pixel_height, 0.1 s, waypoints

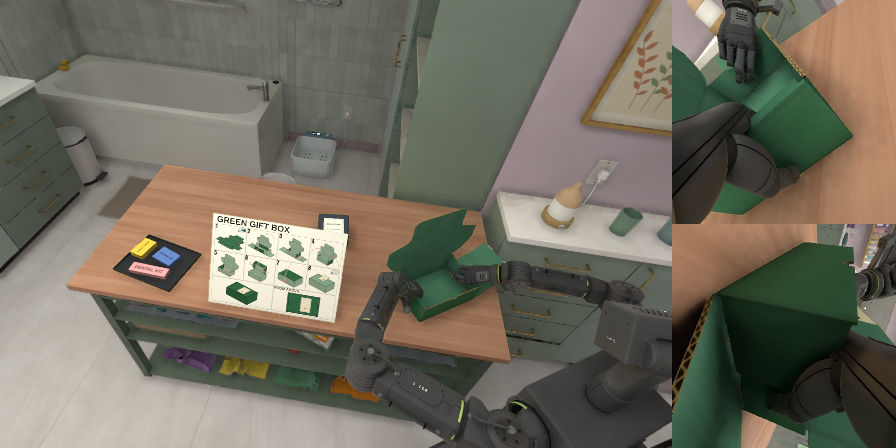R 522 1029 832, -35 57 74, -90 0 -43, 14, tips 13 27 105, 20 54 105, 4 53 106, -9 36 47, -18 35 43. L 333 1052 709, 5 100 5, -87 7 -49, 5, tips 12 -32 103, 18 -48 105, 4 -50 105, -11 -52 101, -23 -52 92. Base. Camera 1074, 5 70 71, 100 -8 0

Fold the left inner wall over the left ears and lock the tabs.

R458272044502499501514t500493500i500505500m500506500r500499504l501499504 L409303020500500500496t502487495i499509497m500505497r500501500l501501500 B500500499
